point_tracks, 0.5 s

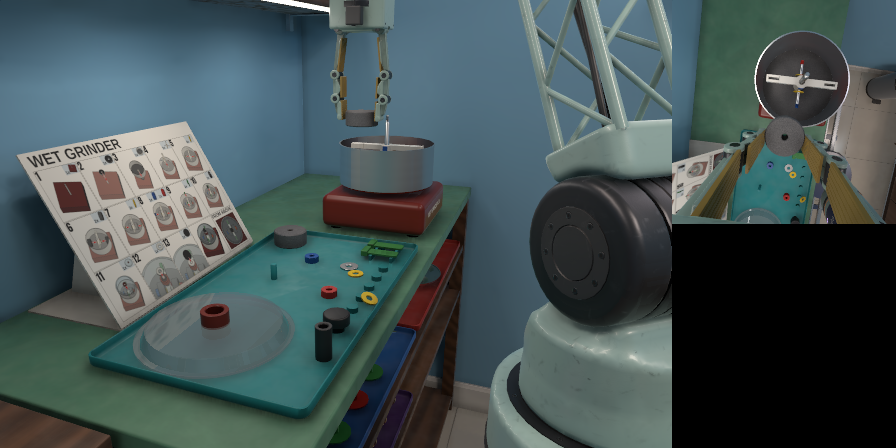R 54 -251 1154, 0 95 30, 94 11 -34, 71. Base. Camera 408, 0 -95 -31
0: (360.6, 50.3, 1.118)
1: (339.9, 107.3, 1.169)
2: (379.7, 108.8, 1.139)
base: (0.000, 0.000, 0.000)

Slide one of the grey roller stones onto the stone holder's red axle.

0: (385.1, 32.5, 1.206)
1: (365.8, 86.3, 1.258)
2: (402.2, 87.0, 1.228)
